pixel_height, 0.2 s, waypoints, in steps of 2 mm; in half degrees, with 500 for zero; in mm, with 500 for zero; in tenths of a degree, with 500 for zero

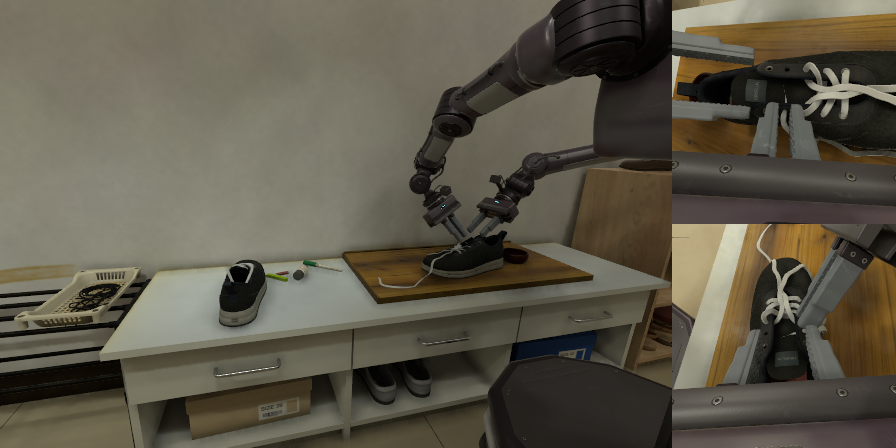R 449 262 964, -70 64 -30, -40 0 92, 40. L 403 282 976, 62 74 -28, -78 52 -34, 10. Base. Camera 808, 1 25 97, 100 -2 0

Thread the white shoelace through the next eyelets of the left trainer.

R476229273 L460233265504497504500 B500500500
